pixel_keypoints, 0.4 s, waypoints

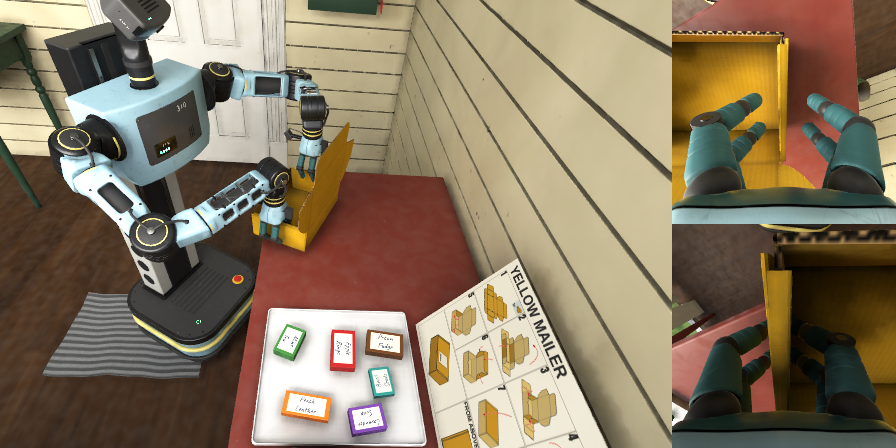R -173 35 1088, -8 72 69, 37 -62 69, 3, tips 18 -10 129, 19 9 129, -19 9 129, -19 -10 129. L -76 -171 1205, -5 69 72, 38 -66 65, 46, tips 18 32 131, 19 -30 131, -19 -29 131, -19 30 131. Base. Camera 1594, 8 -72 -69

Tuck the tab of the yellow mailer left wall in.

R438471502439520504440516499t500517491i500474484m500474484r500526484 L481363523483407513475418516t500494500i500509499m500509499r500491499 B500500500
